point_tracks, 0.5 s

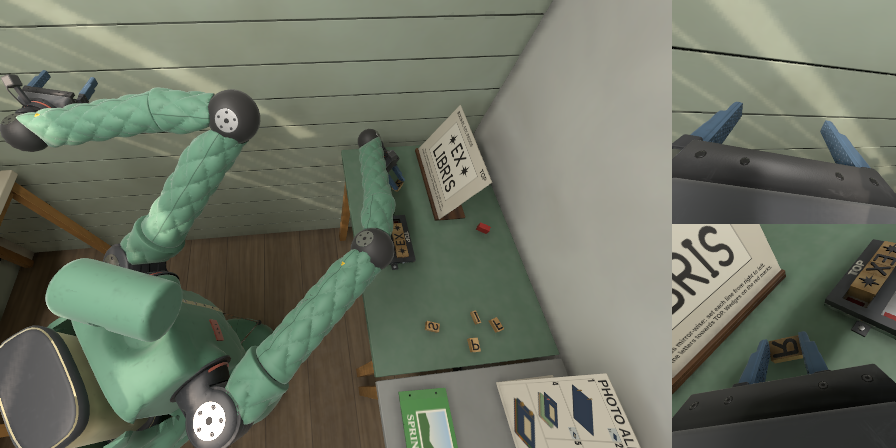R 249 -164 1253, 60 70 38, -58 71 -39, 41. L -727 -393 853, 3 -85 53, 99 10 11, 110. Base. Camera 1947, 4 -46 -89
0: (381.0, 158.4, 1.207)
1: (401.1, 176.9, 1.265)
2: (393.4, 187.0, 1.241)
10: (45.2, 107.5, 0.790)
11: (93.6, 82.1, 0.860)
12: (42.0, 74.9, 0.846)
base: (0.000, 0.000, 0.000)

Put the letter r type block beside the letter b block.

0: (376.5, 167.7, 1.151)
1: (397.5, 180.5, 1.223)
2: (395.4, 190.9, 1.200)
10: (44.9, 107.7, 0.789)
11: (93.3, 82.2, 0.859)
12: (41.7, 75.0, 0.845)
base: (0.000, 0.000, 0.001)
